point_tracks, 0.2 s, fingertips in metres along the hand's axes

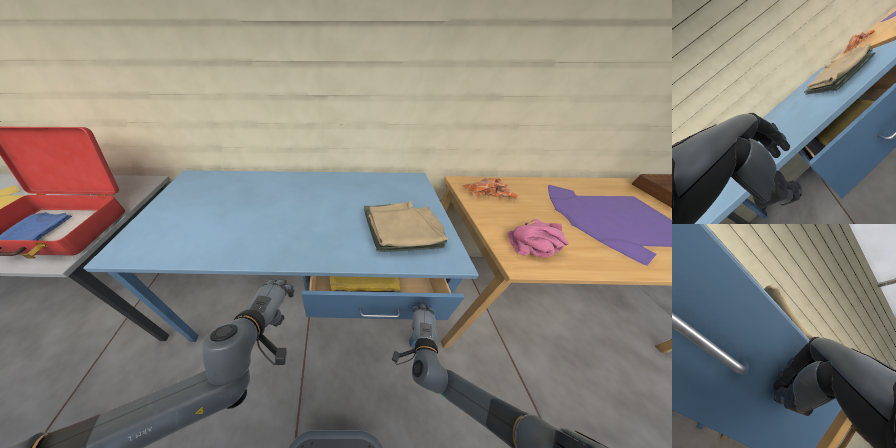R 296 323 823, 22 4 97, 11 -99 2, 0, tips 16 39 123, 24 50 124, 6 49 124, -13 51 121. L -142 222 611, 8 46 89, -18 88 -44, 46, tips 17 -15 123, 26 -78 125, 6 -78 125, -15 -79 121. Base. Head 0 43. Camera 1506, 0 -73 -68
0: (420.6, 323.8, 0.706)
1: (415.4, 313.5, 0.822)
2: (415.9, 308.1, 0.823)
3 thumb: (0.016, 0.039, 0.123)
4 index: (0.024, 0.050, 0.124)
5 middle: (0.006, 0.049, 0.124)
6 ring: (-0.013, 0.051, 0.121)
10: (267.7, 297.1, 0.505)
11: (279.4, 317.2, 0.596)
12: (286.3, 292.0, 0.625)
13 thumb: (0.017, -0.015, 0.123)
14 index: (0.026, -0.078, 0.125)
15 middle: (0.006, -0.078, 0.125)
16 ring: (-0.015, -0.079, 0.121)
base: (0.000, 0.000, 0.000)
head: (0.000, 0.750)

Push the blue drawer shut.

0: (418.9, 317.5, 0.720)
1: (414.0, 308.4, 0.837)
2: (414.5, 302.9, 0.837)
3 thumb: (0.017, 0.042, 0.123)
6 ring: (-0.013, 0.052, 0.121)
10: (267.9, 297.0, 0.505)
11: (279.5, 317.2, 0.597)
12: (286.4, 292.0, 0.626)
16 ring: (-0.016, -0.078, 0.121)
